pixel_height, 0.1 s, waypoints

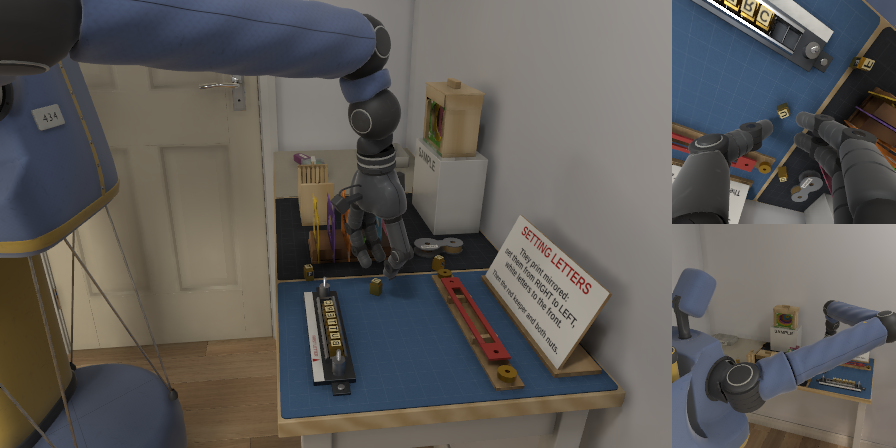R 79 417 769, 8 99 12, -53 -6 85, 28, tips 0 -26 176, 15 25 178, -15 25 178. Base. Camera 481, 0 41 91, 100 0 0

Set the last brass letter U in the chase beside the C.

R379271043499498500499t500500500i500500500m500501500 B500500501
